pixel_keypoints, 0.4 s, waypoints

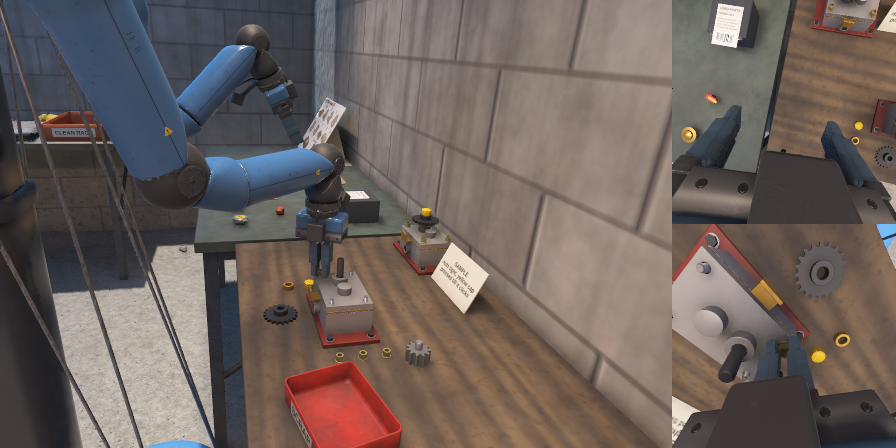R -32 93 951, -4 93 36, -95 -14 26, 12. L -106 -226 1132, 34 76 56, 25 50 -83, 94. Base. Camera 517, 4 -93 -36

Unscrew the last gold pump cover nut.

R486484500489566506479566494 B500500500
